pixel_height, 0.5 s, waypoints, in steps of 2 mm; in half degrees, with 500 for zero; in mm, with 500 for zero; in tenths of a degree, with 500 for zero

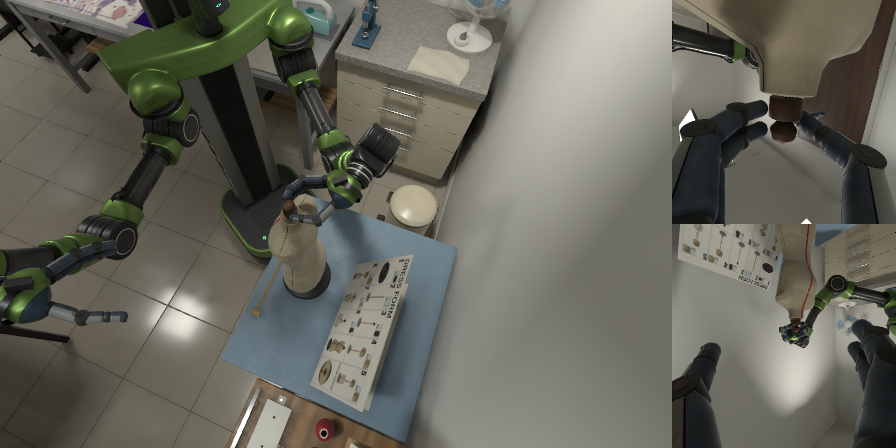R -397 592 164, 81 47 34, -43 9 90, 126, tips 0 -73 146, 12 72 147, -12 71 147. L -89 650 344, -93 22 -29, 29 0 -96, 30, tips 0 24 145, 12 -24 147, -12 -23 146. Base. Camera 1921, 1 91 42, 100 -1 0

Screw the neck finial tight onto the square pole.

R111280664500500500500t500500500i500501500m500500500 L289204636499393501502t500501500i500500500m500499501 B500500500
